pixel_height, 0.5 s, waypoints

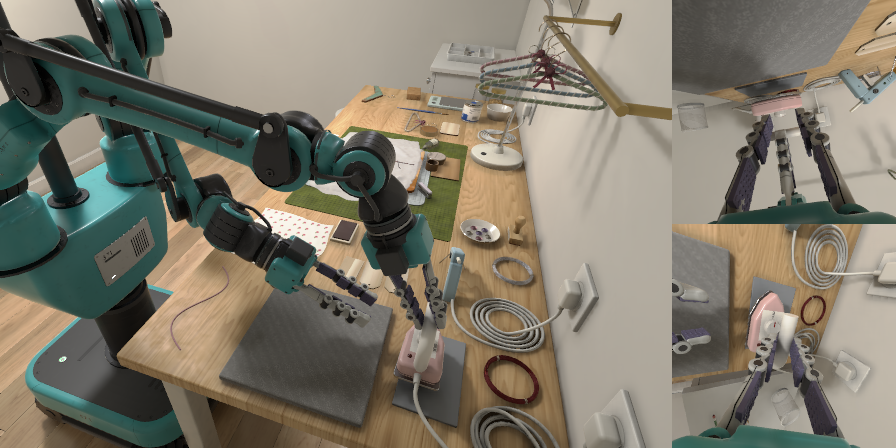R 155 444 382, 43 89 -15, 84 -46 -29, 20. L 61 487 436, 87 39 -29, 31 0 95, 36. Camera 579, 2 59 81, 100 -4 0

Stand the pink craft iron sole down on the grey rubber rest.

R439329109500501499480 L381335077499472498500
